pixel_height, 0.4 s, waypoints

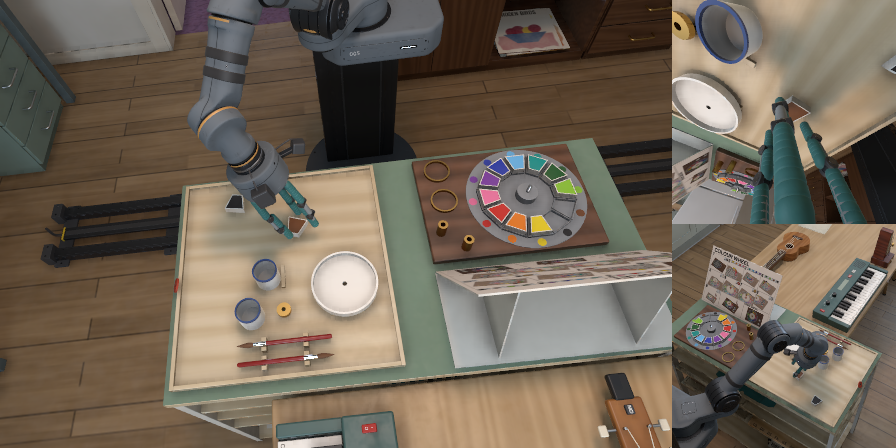R -135 831 487, 32 94 -9, -91 34 24, 54. Base. Camera 880, -6 87 50, 100 7 0

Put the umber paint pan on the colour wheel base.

R299223035501500501460
